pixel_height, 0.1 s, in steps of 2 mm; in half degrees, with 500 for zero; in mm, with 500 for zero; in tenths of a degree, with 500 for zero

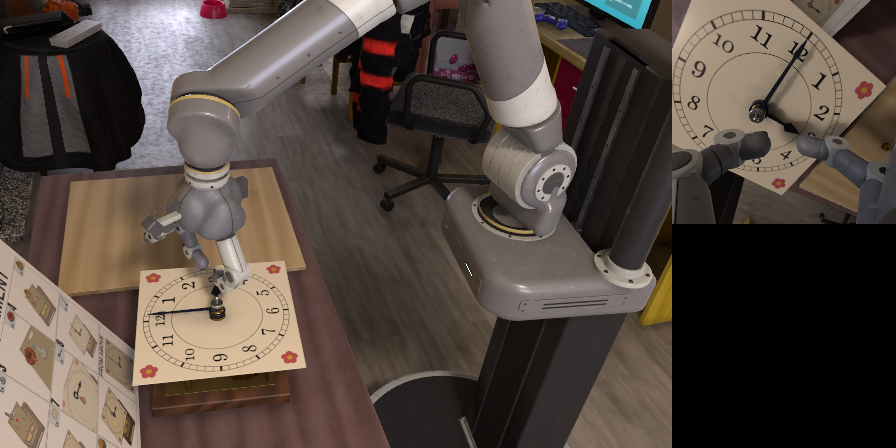R -145 646 735, -2 100 3, -69 -3 72, 24, tips 0 -25 158, 30 121 160, 0 22 160, -30 124 157. Base. Camera 1640, 4 59 81, 100 -7 0

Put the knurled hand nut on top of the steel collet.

R204259491500489500501t500499500i500504496m500500500r500500500 B500500500
